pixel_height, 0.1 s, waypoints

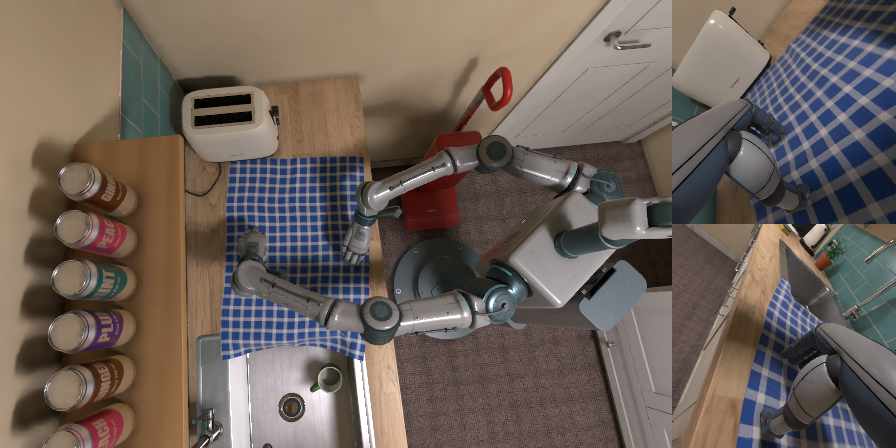R 72 1169 182, -9 99 -8, -26 -10 -96, 69, tips 13 6 122, 21 90 123, 4 90 123, -12 91 119, -28 91 104. L -231 1143 179, -11 99 0, 5 1 -100, 70, tips 15 -5 122, 21 -90 123, 4 -90 123, -13 -91 119, -28 -91 104. Camera 1358, 0 98 22, 100 0 0

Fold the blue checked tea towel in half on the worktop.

R365248186501486499501t503499500i500500500m500499500r499499500l499499500 L259248214500500501500t500499500i500500499m500499500r500500500l500500500
